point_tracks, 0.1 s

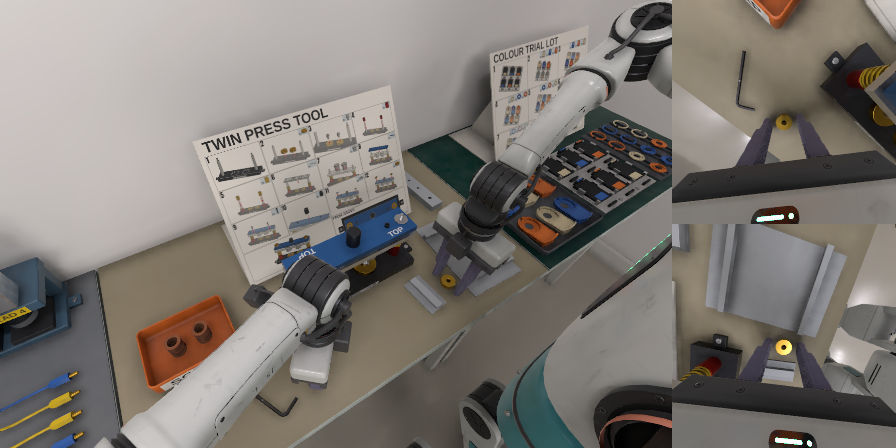R 234 114 683, -2 65 76, 59 62 -52, 46. L -28 242 564, -2 66 75, 15 -74 65, 46. Base. Camera 605, 2 -65 -76
0: (466.8, 243.0, 0.592)
1: (436.2, 267.3, 0.700)
2: (461.1, 289.9, 0.666)
10: (317.3, 337.0, 0.474)
11: (322.2, 345.9, 0.586)
12: (315.0, 385.6, 0.543)
base: (0.000, 0.000, 0.000)

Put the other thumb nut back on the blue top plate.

0: (466.6, 243.2, 0.593)
1: (443.2, 274.0, 0.690)
2: (453.1, 283.0, 0.677)
10: (317.3, 337.4, 0.474)
11: (320.2, 356.6, 0.574)
12: (317.1, 374.1, 0.555)
